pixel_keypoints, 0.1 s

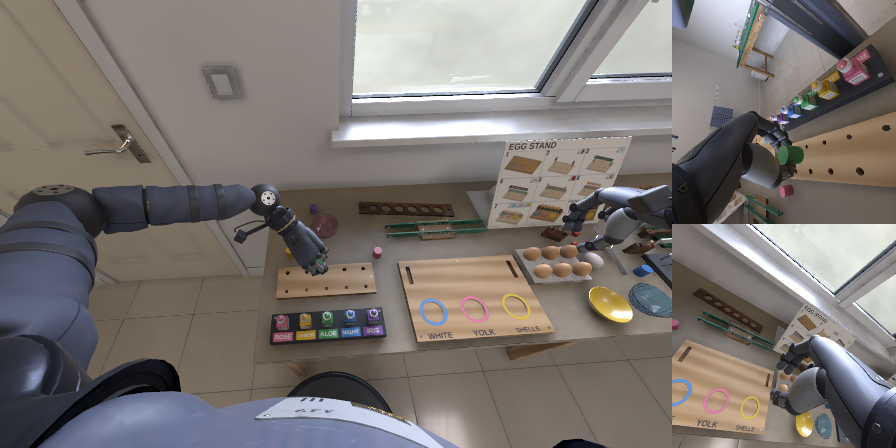R 436 21 441, 0 61 79, 16 -78 60, 29, tips 15 25 124, 23 69 125, 6 69 125, -10 40 66, -22 39 59. L -49 102 661, 39 38 84, -47 -70 53, 19, tips 14 -30 124, 23 -66 125, 6 -63 125, -10 -43 56, -22 -42 51. Base. Head 9 53. Camera 1504, 0 -61 -79

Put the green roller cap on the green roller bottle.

R807443499746531503736502496t500500500i500500500m500500500r500500500l500500500 L458559459483575452485588461t502481494i498512496m500508497r500500500l501501501 B500500500
